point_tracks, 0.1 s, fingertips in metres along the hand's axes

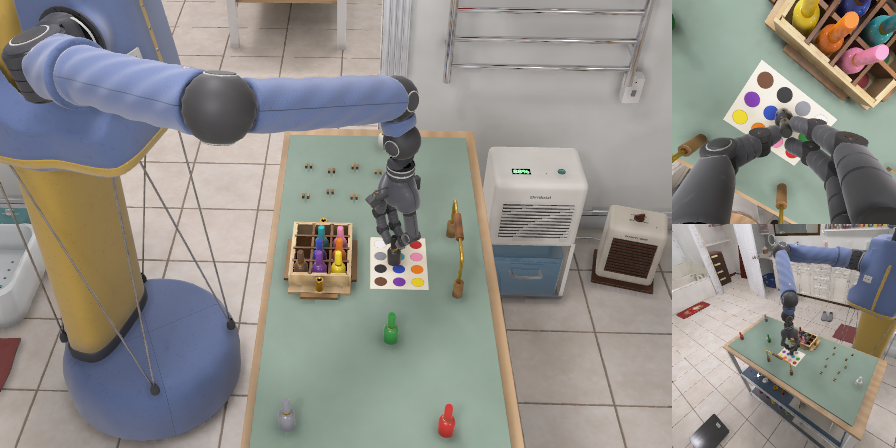R 136 31 1833, 1 75 66, -53 -55 65, 5, tips 0 -14 175, 15 16 178, -15 12 176. Base. Camera 1309, 0 -75 -66
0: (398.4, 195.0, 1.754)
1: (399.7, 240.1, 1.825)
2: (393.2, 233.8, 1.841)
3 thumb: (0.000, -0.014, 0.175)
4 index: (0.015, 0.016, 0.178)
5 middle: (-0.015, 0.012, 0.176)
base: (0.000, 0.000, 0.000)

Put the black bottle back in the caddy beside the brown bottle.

0: (398.5, 194.3, 1.752)
1: (399.1, 238.8, 1.825)
2: (393.9, 233.7, 1.838)
3 thumb: (0.000, -0.008, 0.173)
4 index: (0.015, 0.009, 0.175)
5 middle: (-0.015, 0.010, 0.176)
